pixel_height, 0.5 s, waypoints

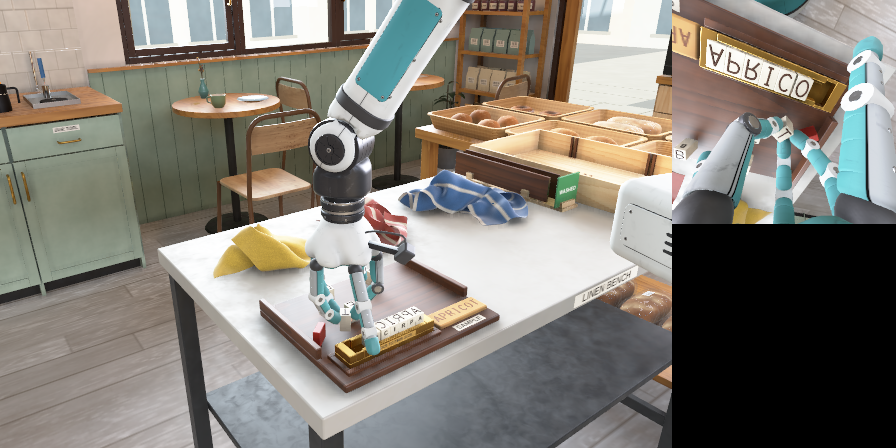R 4 436 714, 0 100 0, -100 0 -2, 15, tips 0 -16 147, 105 -34 136, 9 13 147, -9 13 147, -99 -32 140. Base. Camera 489, -1 39 92, 100 2 0

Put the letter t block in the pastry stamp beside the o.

R343316042500500500485t500506497i500500500m499495498r500496499l501500501 B500500500
